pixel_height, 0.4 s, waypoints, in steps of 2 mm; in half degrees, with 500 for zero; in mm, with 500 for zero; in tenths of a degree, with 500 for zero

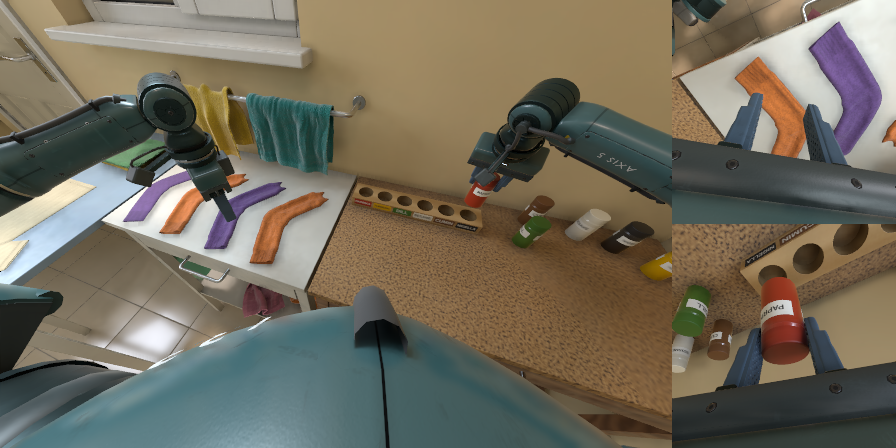R 345 330 406, 23 91 34, -83 0 56, 41. L -233 337 330, 0 100 0, -60 0 80, 43. Base. Camera 1271, 0 76 65, 100 0 0

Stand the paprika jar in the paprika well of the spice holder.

R420167471501495500496 L224207467 B500500500
